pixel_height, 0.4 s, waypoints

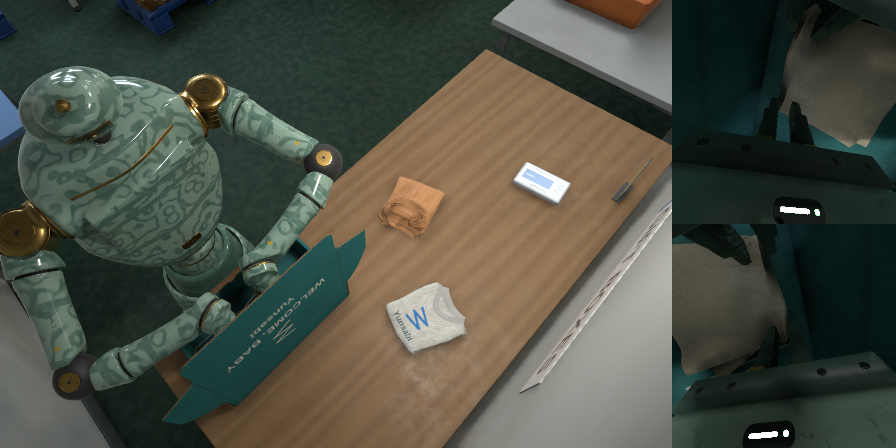R -284 1101 250, 35 92 -19, 62 -38 -69, 16. L -219 1098 320, 19 92 -35, -68 38 62, 16. Base. Camera 1128, -8 87 48, 100 9 0

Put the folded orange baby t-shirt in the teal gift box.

R263353036488502488500 L290324038488498488500 B500500500
